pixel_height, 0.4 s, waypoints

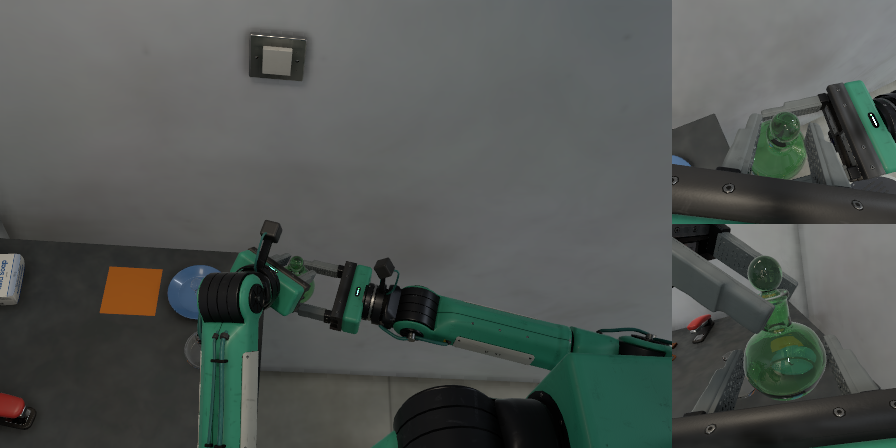R 50 1019 582, -97 8 24, 24 0 97, 72. L 47 965 581, 45 63 63, 82 0 -58, 41. Camera 1168, 9 82 57, 99 -12 0

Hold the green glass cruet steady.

R295284150500500500490 L296264217500500500500
